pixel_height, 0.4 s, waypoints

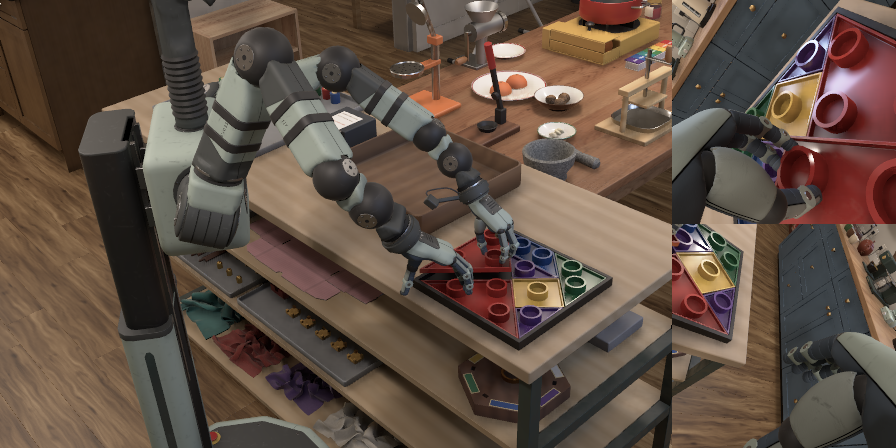R 90 835 1119, 0 100 0, 99 0 11, 81, tips 13 -10 103, 18 89 104, 3 90 105, -11 90 102. L 233 978 1412, 3 100 -1, -73 2 69, 30, tips 16 -22 105, 22 -66 106, 2 -63 105, -8 -34 56. Base. Camera 1039, -5 53 85, 100 9 0

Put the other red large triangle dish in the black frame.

R434285204500500500500 L492255051501500501485t502472490i498514497m501512496r500500500 B500500500
